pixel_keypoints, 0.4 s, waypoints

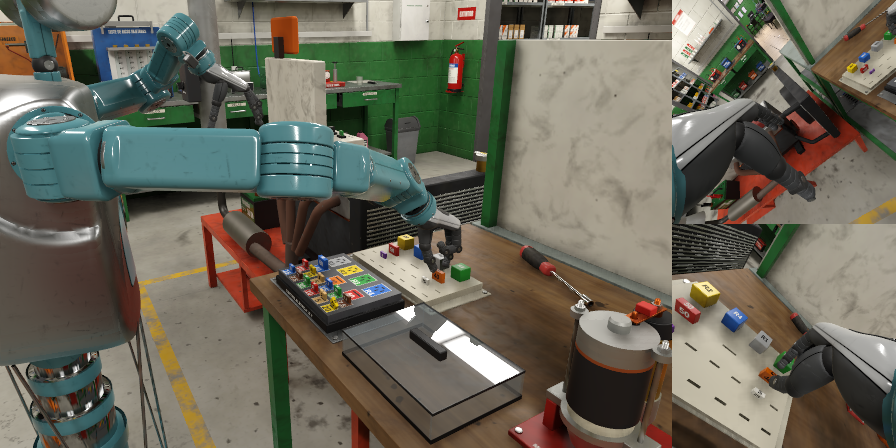R 203 77 975, 8 92 39, 87 -26 43, 6, tips 15 32 124, 16 62 125, 7 44 74. L -236 -238 1171, 2 93 36, -87 19 -45, 96, tips 15 12 123, 21 -106 124, 4 -106 125. Base. Camera 480, -2 -93 -36

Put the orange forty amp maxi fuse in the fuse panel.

R601484506595571505607564507t500500500i500499500m500500500 L395268500 B500500500
